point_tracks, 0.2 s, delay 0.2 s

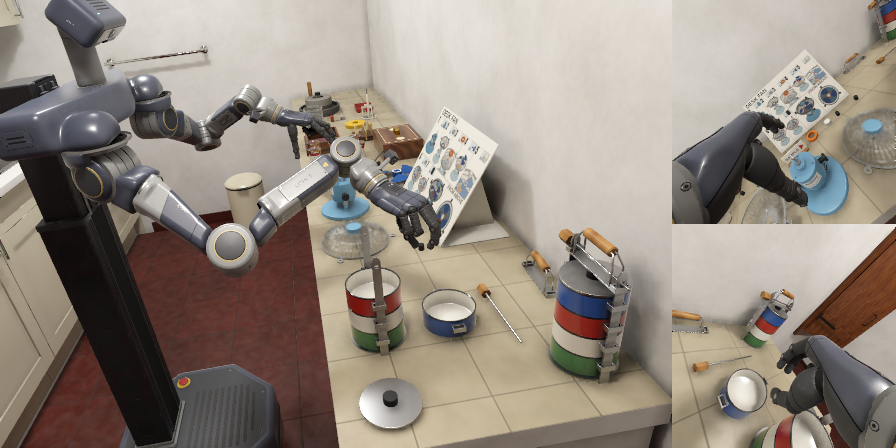R 175 35 960, 36 91 20, 62 -8 -78, 30, tips 15 24 124, 24 69 125, 6 69 125, -10 40 66, -21 39 60. L -64 -228 1423, 45 81 38, -89 36 28, 96, tips 15 12 123, 23 -106 124, 6 -106 125, -10 -40 66, -21 -39 60. Base. Camera 1471, -12 -88 -46
0: (402.6, 185.0, 0.936)
1: (412.9, 241.1, 0.979)
2: (431.9, 240.0, 0.940)
3: (0.015, 0.024, 0.124)
4: (0.024, 0.069, 0.125)
5: (0.006, 0.069, 0.125)
6: (-0.010, 0.040, 0.066)
7: (-0.021, 0.039, 0.060)
10: (294.0, 110.4, 1.377)
11: (296.5, 154.4, 1.439)
12: (330.7, 138.5, 1.407)
13: (0.015, 0.012, 0.123)
14: (0.023, -0.106, 0.124)
15: (0.006, -0.106, 0.125)
16: (-0.010, -0.040, 0.066)
17: (-0.021, -0.039, 0.060)
base: (0.000, 0.000, 0.000)

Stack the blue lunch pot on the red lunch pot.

0: (407.5, 222.5, 0.980)
1: (416.9, 274.5, 1.024)
2: (434.9, 275.2, 0.984)
3: (0.015, 0.025, 0.124)
4: (0.024, 0.070, 0.125)
5: (0.006, 0.070, 0.125)
10: (293.9, 110.4, 1.377)
11: (296.5, 154.3, 1.439)
12: (330.7, 138.4, 1.407)
15: (0.005, -0.106, 0.125)
17: (-0.021, -0.039, 0.061)
